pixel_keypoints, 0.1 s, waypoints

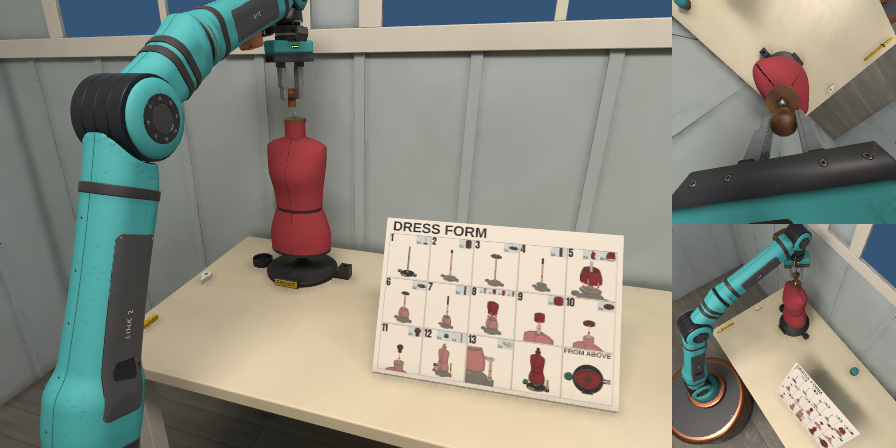R -108 -317 1073, 2 93 37, -77 25 -59, 32. Base. Camera 582, -2 -93 -37

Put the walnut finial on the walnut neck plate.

R453229499464307496449309501 B500500500
